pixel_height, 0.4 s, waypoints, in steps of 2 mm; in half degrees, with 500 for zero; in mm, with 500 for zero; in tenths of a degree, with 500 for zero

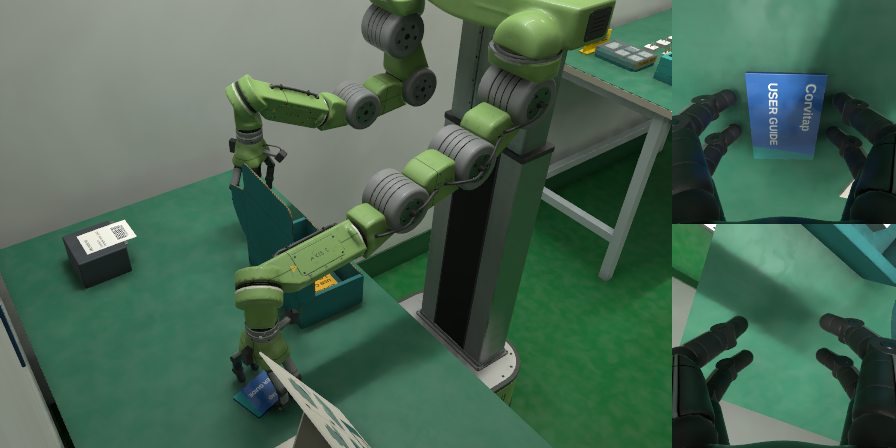R -187 911 1282, 0 100 0, -38 0 -93, 64, tips 18 -40 146, 18 40 147, -18 40 147, -18 -40 146. L -122 1016 797, 0 100 0, 77 0 -63, 86, tips 18 51 147, 18 -51 147, -18 -51 147, -18 51 146. Base. Camera 1830, 1 62 79, 100 -1 0

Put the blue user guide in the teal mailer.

R253191460500499500501t500500500i500500500m500501500r500499500 L266384406500500500489t500492500i500505500m500505500r500494500 B501500500
